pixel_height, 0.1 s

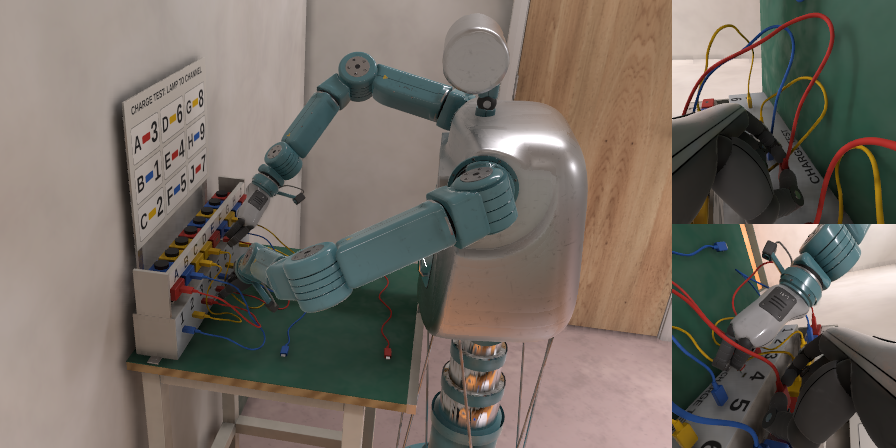R -207 699 1334, -57 82 5, -12 -3 -99, 4, tips 19 33 106, 19 59 107, 7 45 63. L -215 798 1279, -70 70 15, -24 -2 -97, 4, tips 17 -33 107, 18 -59 108, 6 -45 62. Base. Camera 847, 2 43 90, 100 -5 0

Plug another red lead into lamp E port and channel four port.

R229241147501500500496t501506497i501494496m500500500 L222290050501500499496t501492496i501508496m500500500
